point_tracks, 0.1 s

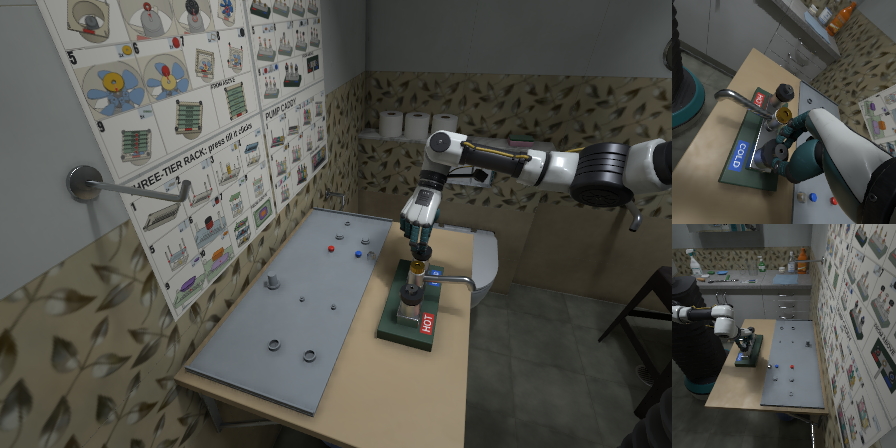R 213 50 837, 4 84 55, -53 48 -70, 23, tips 15 28 124, 24 65 126, 6 65 125, -10 40 66, -22 39 60. Base. Camera 638, -3 -84 -55
0: (426.9, 200.9, 0.772)
1: (424.5, 238.9, 0.852)
2: (418.4, 247.9, 0.822)
3: (0.015, 0.028, 0.124)
4: (0.024, 0.065, 0.126)
5: (0.006, 0.065, 0.125)
6: (-0.010, 0.040, 0.066)
7: (-0.022, 0.039, 0.060)
base: (0.000, 0.000, 0.000)

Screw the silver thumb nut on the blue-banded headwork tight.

0: (426.7, 201.0, 0.772)
1: (424.3, 239.5, 0.850)
2: (417.8, 246.9, 0.826)
3: (0.016, 0.030, 0.124)
4: (0.024, 0.061, 0.126)
5: (0.006, 0.063, 0.125)
